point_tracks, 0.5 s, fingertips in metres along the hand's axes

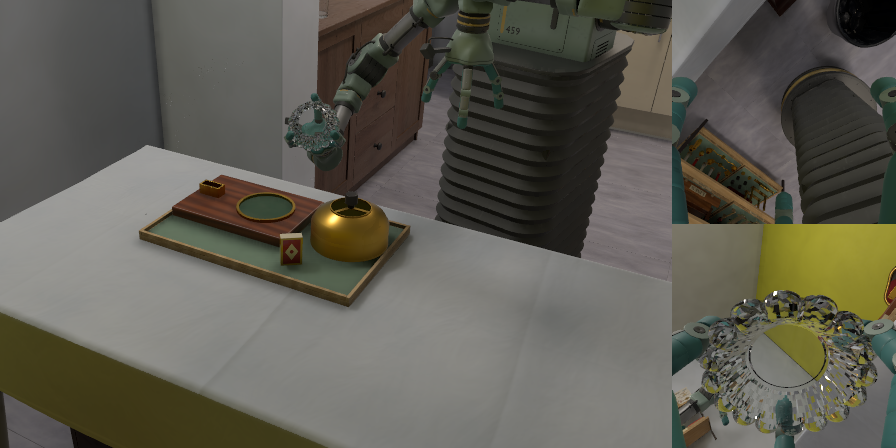R -53 -237 1656, -10 -21 -97, -4 98 -20, 101, tips 0 -60 146, 50 31 145, -48 29 146. L 246 -229 1385, -4 87 49, -78 -34 53, 142, tips 0 82 147, 71 -41 147, -71 -41 147. Base. Camera 1408, 4 -87 -49
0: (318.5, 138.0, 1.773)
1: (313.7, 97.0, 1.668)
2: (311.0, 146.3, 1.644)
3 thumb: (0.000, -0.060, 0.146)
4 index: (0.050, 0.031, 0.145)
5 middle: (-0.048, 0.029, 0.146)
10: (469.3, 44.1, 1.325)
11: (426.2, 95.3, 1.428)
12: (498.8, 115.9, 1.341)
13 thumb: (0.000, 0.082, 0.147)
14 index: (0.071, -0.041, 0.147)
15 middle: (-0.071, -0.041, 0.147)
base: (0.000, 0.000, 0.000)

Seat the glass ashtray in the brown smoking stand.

0: (306.3, 97.9, 1.719)
1: (289.3, 90.6, 1.592)
2: (303.2, 134.7, 1.634)
3 thumb: (0.000, -0.036, 0.145)
4 index: (0.017, 0.010, 0.141)
5 middle: (-0.016, 0.009, 0.140)
10: (469.4, 44.0, 1.325)
11: (426.3, 95.2, 1.428)
12: (498.9, 115.7, 1.342)
